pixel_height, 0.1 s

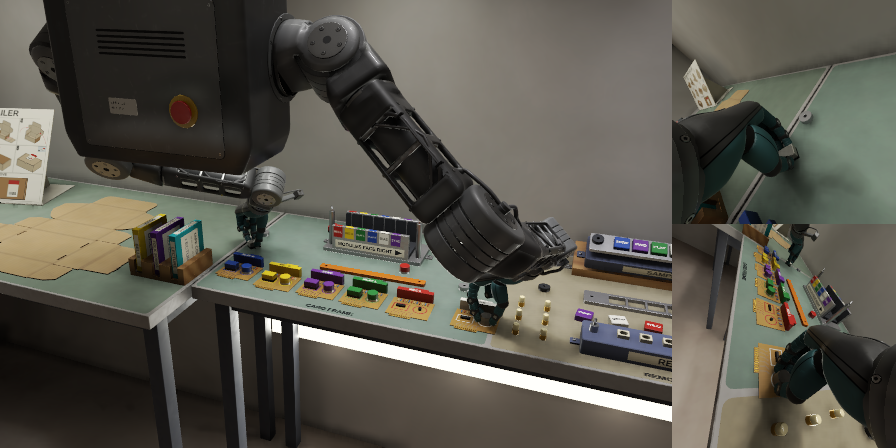R 303 632 1052, 0 100 1, -62 -1 78, 14, tips 13 30 123, 25 57 125, 7 62 124, -10 43 56. L -209 630 1426, -5 99 9, 56 10 -83, 14, tips 14 -33 124, 23 -61 125, 6 -63 125, -10 -43 56. Base. Camera 650, 0 38 93, 100 0 0

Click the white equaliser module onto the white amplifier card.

R482323005499500501486t505530488i496486495m499486494r500499500 L253239020500500500486t502480493i499510497m500509497r500500500 B500500500
